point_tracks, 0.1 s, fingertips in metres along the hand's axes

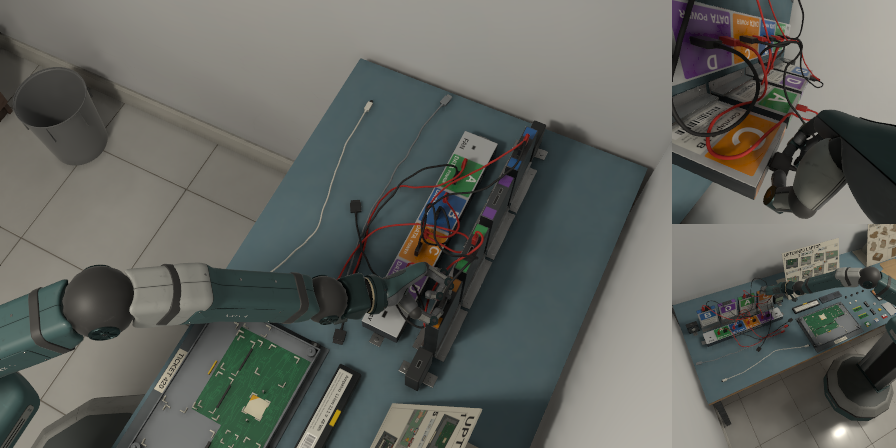R 195 143 1334, 81 54 22, 46 -82 33, 9, tips 17 29 107, 18 64 108, 6 43 73. Base. Camera 1431, -7 -44 -89
0: (392.4, 268.9, 1.307)
1: (443.8, 312.7, 1.329)
2: (450.7, 298.3, 1.339)
3 thumb: (0.017, 0.029, 0.107)
4 index: (0.018, 0.064, 0.108)
5 middle: (0.006, 0.043, 0.073)
base: (0.000, 0.000, 0.000)

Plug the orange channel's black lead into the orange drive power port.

0: (392.5, 269.0, 1.308)
1: (444.2, 312.1, 1.330)
2: (450.4, 299.4, 1.339)
3 thumb: (0.018, 0.034, 0.104)
4 index: (0.019, 0.058, 0.105)
